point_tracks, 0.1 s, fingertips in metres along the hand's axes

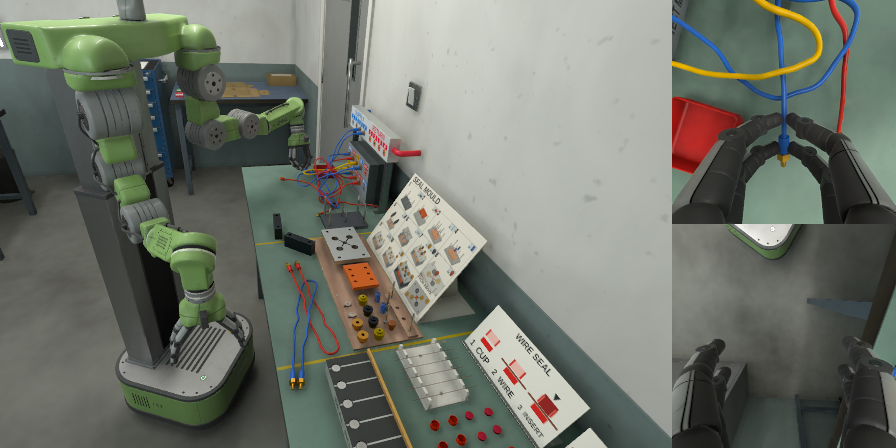R -288 272 867, -6 85 52, 93 -14 33, 126, tips 18 -74 147, 18 74 147, -18 74 147, -18 -74 147. L -152 -256 1717, 10 96 26, -87 21 -44, 2, tips 19 9 148, 18 -9 148, -18 -11 146, -18 11 147. Base. Camera 756, 6 -85 -52
0: (201.4, 303.9, 0.805)
1: (173.1, 351.1, 0.843)
2: (240.5, 335.6, 0.892)
3 thumb: (0.018, -0.074, 0.147)
4 index: (0.018, 0.074, 0.147)
5 middle: (-0.018, 0.074, 0.147)
6 ring: (-0.018, -0.074, 0.147)
10: (297.7, 138.6, 1.686)
11: (298.8, 166.2, 1.712)
12: (303.2, 165.5, 1.722)
13 thumb: (0.019, 0.009, 0.148)
14 index: (0.018, -0.009, 0.148)
15 middle: (-0.018, -0.011, 0.146)
16 ring: (-0.018, 0.011, 0.147)
base: (0.000, 0.000, 0.000)

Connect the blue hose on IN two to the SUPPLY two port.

0: (201.3, 304.0, 0.804)
1: (173.0, 351.2, 0.843)
2: (240.4, 335.6, 0.892)
10: (298.3, 132.3, 1.676)
11: (297.9, 159.9, 1.712)
12: (302.1, 159.4, 1.720)
13 thumb: (0.019, -0.023, 0.128)
14 index: (0.018, 0.033, 0.118)
15 middle: (-0.018, 0.027, 0.121)
16 ring: (-0.018, -0.028, 0.121)
